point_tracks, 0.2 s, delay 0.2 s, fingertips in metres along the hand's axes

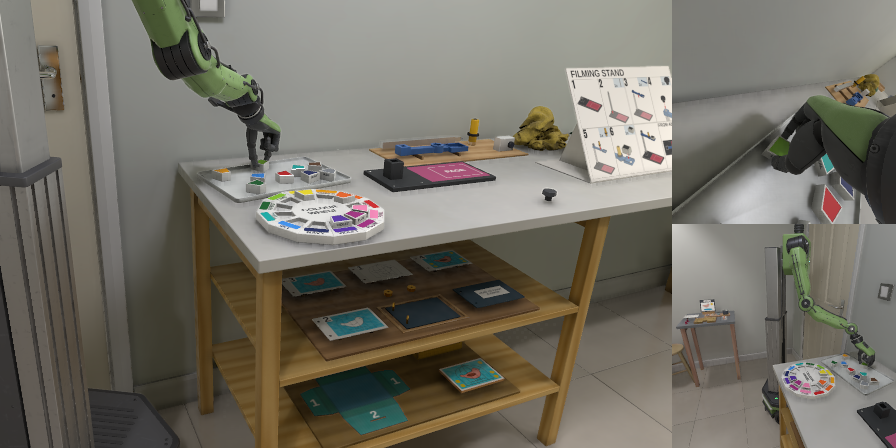R -194 -166 1586, -6 92 39, 52 -30 80, 17, tips 15 24 124, 15 68 125, 7 44 65, -10 42 57. Base. Camera 488, 6 -92 -38
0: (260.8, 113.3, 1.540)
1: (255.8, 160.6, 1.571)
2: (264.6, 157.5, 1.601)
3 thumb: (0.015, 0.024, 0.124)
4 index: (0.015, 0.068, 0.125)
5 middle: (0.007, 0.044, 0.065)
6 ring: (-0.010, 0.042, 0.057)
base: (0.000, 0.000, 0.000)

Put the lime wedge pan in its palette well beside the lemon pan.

0: (261.5, 105.3, 1.530)
1: (258.2, 152.4, 1.568)
2: (263.7, 150.6, 1.586)
3 thumb: (0.016, 0.038, 0.121)
4 index: (0.017, 0.055, 0.121)
5 middle: (0.007, 0.045, 0.063)
6 ring: (-0.010, 0.043, 0.056)
